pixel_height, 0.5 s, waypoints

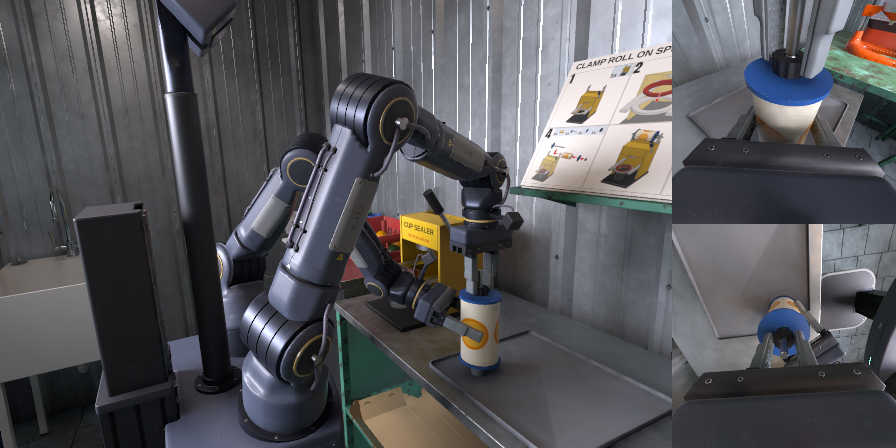R 265 299 757, 0 100 0, -93 -1 -37, 30. L 266 385 755, 80 34 -49, -52 0 -85, 72. Base. Camera 493, -1 21 98, 100 6 0

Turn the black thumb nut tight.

R479284194500571500511 L480325108500500500493 B500500500
